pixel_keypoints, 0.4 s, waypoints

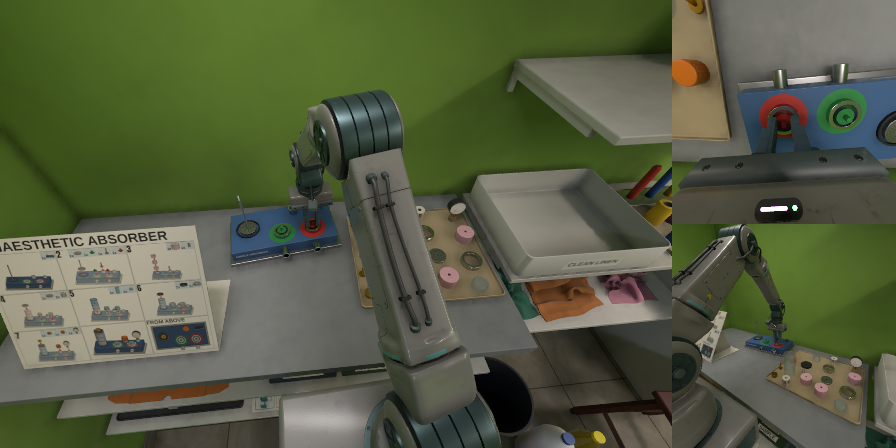R -68 -8 891, -1 68 73, -97 17 -16, 19. Base. Camera 723, 0 -68 -73

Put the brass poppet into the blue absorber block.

R479442462487489467474494464 B500500500
